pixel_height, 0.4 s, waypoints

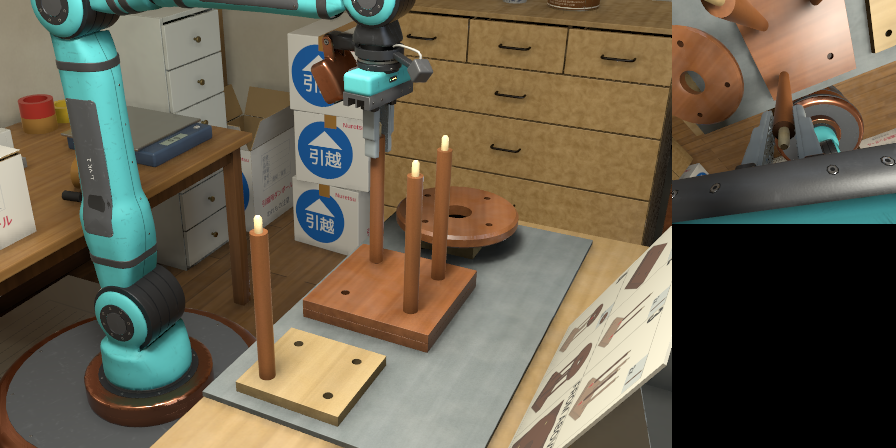R 58 420 1105, 0 100 0, -62 0 -79, 21. Camera 659, 0 45 90, 100 1 0

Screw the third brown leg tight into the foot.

R377145239500547500479
